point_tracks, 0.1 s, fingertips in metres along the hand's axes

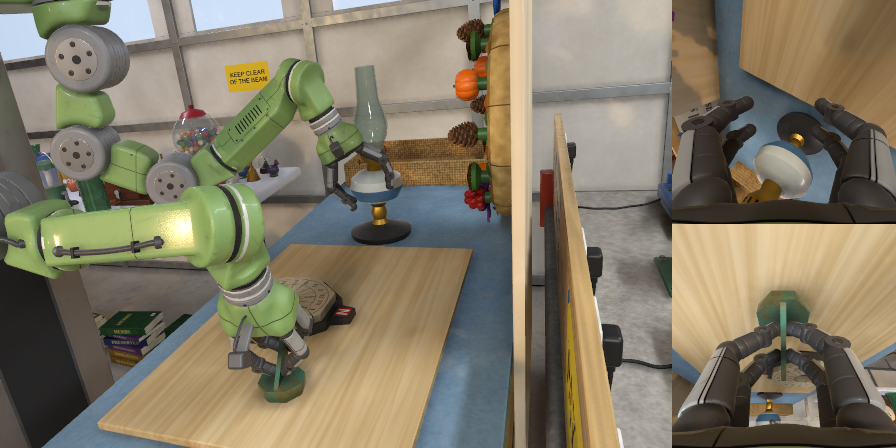R -74 177 701, 17 70 69, -98 6 18, 0, tips 18 -8 146, 18 8 146, -18 7 146, -18 -9 146. L 67 -66 1049, 53 79 31, -84 48 23, 67, tips 18 42 147, 18 -42 146, -18 -42 146, -18 42 147. Base. Camera 446, -12 -93 -34
0: (254.7, 301.5, 0.618)
1: (286.8, 354.9, 0.699)
2: (272.3, 355.1, 0.703)
3 thumb: (0.018, -0.008, 0.146)
4 index: (0.018, 0.008, 0.146)
5 middle: (-0.018, 0.007, 0.146)
6 ring: (-0.018, -0.009, 0.146)
10: (336.7, 140.1, 1.012)
11: (350.1, 201.0, 1.059)
12: (387.6, 179.2, 1.039)
13 thumb: (0.018, 0.042, 0.147)
14 index: (0.018, -0.042, 0.146)
15 middle: (-0.018, -0.042, 0.146)
16 ring: (-0.018, 0.042, 0.147)
base: (0.000, 0.000, 0.000)

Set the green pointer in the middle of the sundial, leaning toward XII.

0: (253.9, 296.8, 0.616)
1: (286.2, 351.0, 0.697)
2: (271.8, 351.2, 0.701)
3 thumb: (0.018, 0.009, 0.138)
4 index: (0.018, -0.016, 0.133)
5 middle: (-0.018, -0.015, 0.133)
6 ring: (-0.018, 0.013, 0.134)
13 thumb: (0.018, 0.041, 0.146)
15 middle: (-0.018, -0.043, 0.146)
16 ring: (-0.018, 0.043, 0.146)
